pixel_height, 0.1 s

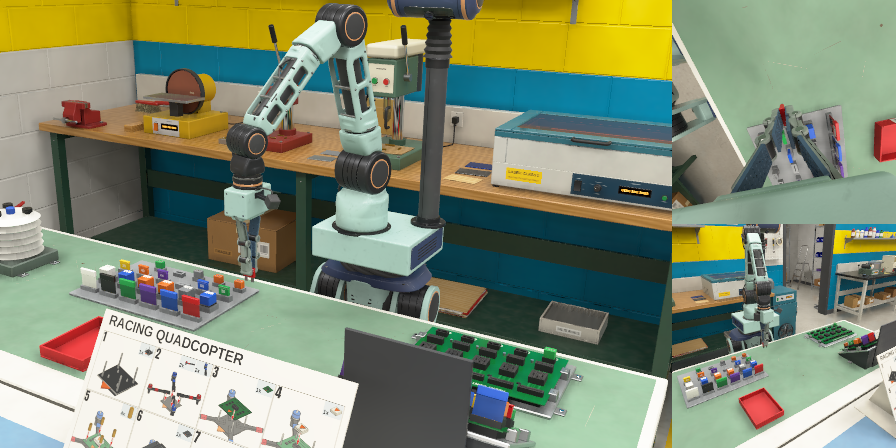R -183 619 1550, -1 100 1, -48 0 -87, 7. Base. Camera 744, 1 32 95, 100 -2 0

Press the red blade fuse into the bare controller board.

R268270123499500499493 B500500500
